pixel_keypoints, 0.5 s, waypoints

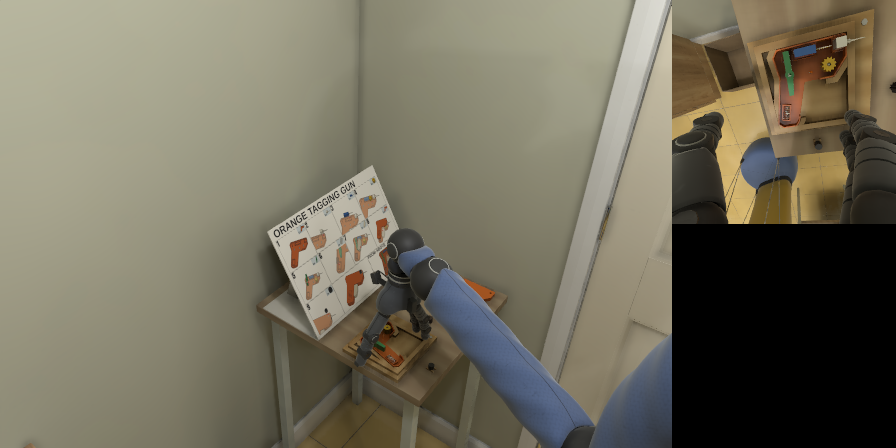R 130 272 1356, -5 86 51, 81 -26 53, 152, tips 0 -92 176, 15 90 178, -15 90 178. Base. Camera 1056, -1 -83 -56

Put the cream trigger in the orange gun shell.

R568598524538676528584642517t500517500i500482499m500482500 B500501500
